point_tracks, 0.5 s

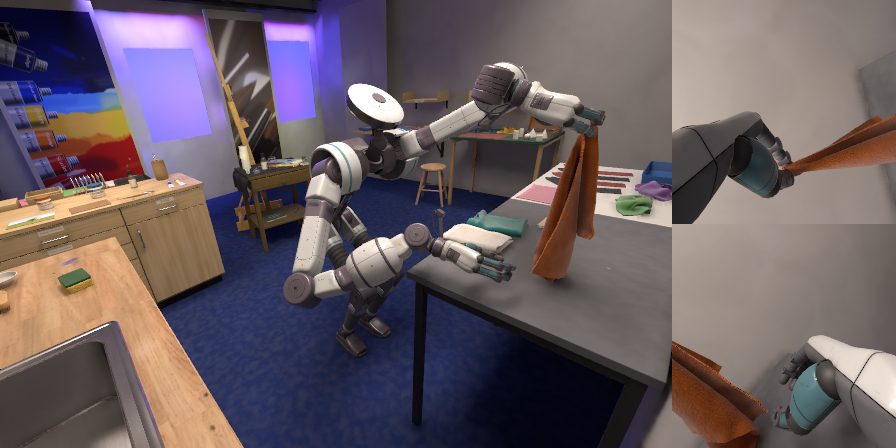R 488 116 899, 98 20 8, -1 40 -92, 38, tips 21 29 153, 30 88 154, 6 87 154. L 617 -235 748, 94 26 23, -11 -40 91, 0, tips 23 -47 153, 32 -64 155, 5 -57 153. Base. Camera 1407, -8 -91 -41
0: (462.8, 255.0, 0.890)
1: (496.9, 257.7, 0.926)
2: (506.6, 268.0, 0.873)
3: (0.021, 0.029, 0.153)
4: (0.030, 0.088, 0.154)
5: (0.006, 0.087, 0.154)
10: (550.1, 109.3, 0.720)
11: (584.9, 126.0, 0.757)
12: (591.9, 126.9, 0.738)
13: (0.023, -0.047, 0.153)
14: (0.032, -0.064, 0.155)
15: (0.005, -0.057, 0.153)
base: (0.000, 0.000, 0.000)

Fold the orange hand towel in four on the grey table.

0: (484.0, 253.2, 0.881)
1: (520.2, 258.1, 0.906)
2: (528.6, 267.1, 0.860)
3: (0.021, 0.031, 0.153)
4: (0.030, 0.086, 0.154)
5: (0.006, 0.085, 0.154)
10: (550.7, 109.4, 0.720)
11: (585.4, 126.2, 0.757)
12: (592.5, 127.1, 0.739)
13: (0.025, -0.076, 0.141)
14: (0.029, -0.044, 0.146)
15: (0.007, -0.051, 0.149)
